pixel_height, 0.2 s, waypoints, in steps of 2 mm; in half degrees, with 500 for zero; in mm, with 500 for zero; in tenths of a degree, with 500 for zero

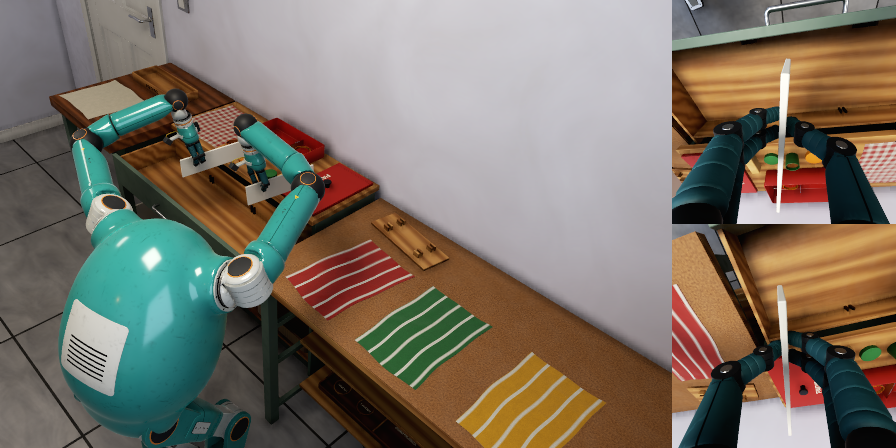R -183 1096 1600, 17 98 11, -54 -1 84, 0, tips 0 -8 145, 12 8 146, -12 8 146. L -417 1099 1749, 17 98 11, -56 0 83, 0, tips 0 8 145, 12 -8 147, -12 -9 146. Base. Camera 2082, 3 61 79, 100 -5 0

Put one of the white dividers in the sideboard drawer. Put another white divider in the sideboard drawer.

R261185494500500500500t500527483i500478488m500476487 L196158492500500500500t500473483i500524487m500522488 B499532527
